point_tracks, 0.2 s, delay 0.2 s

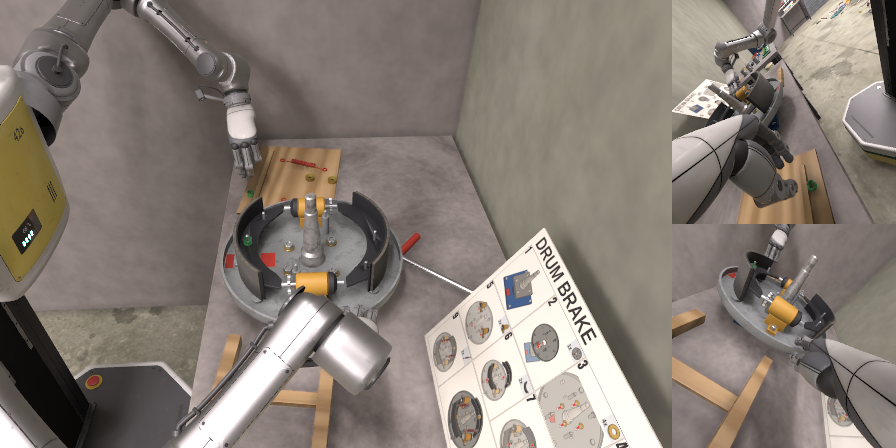R 19 241 831, 0 75 66, 11 -65 75, 39, tips 31 105 101, 29 155 105, 5 165 110, -19 156 105. L -223 -141 1242, 9 75 66, -23 -63 74, 23, tips 15 -31 134, 26 -70 136, 7 -70 136, -11 -44 71. Base. Camera 804, 0 -76 -65
0: (347.5, 323.7, 0.752)
1: (344.4, 384.5, 0.809)
2: (347.9, 353.5, 0.853)
3: (0.031, 0.105, 0.101)
4: (0.029, 0.155, 0.105)
5: (0.005, 0.165, 0.110)
6: (-0.019, 0.156, 0.105)
10: (234.5, 123.8, 1.163)
11: (244.4, 161.4, 1.258)
12: (246.1, 171.0, 1.226)
13: (0.015, -0.031, 0.134)
14: (0.026, -0.070, 0.136)
15: (0.007, -0.070, 0.136)
16: (-0.011, -0.044, 0.071)
base: (0.000, 0.000, 0.000)

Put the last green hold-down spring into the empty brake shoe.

0: (347.8, 323.8, 0.753)
1: (344.6, 384.5, 0.809)
2: (347.9, 354.8, 0.852)
5: (0.004, 0.161, 0.113)
6: (-0.019, 0.156, 0.106)
10: (235.5, 132.2, 1.180)
11: (245.2, 168.5, 1.276)
12: (247.0, 178.1, 1.244)
13: (0.015, -0.032, 0.134)
15: (0.007, -0.070, 0.135)
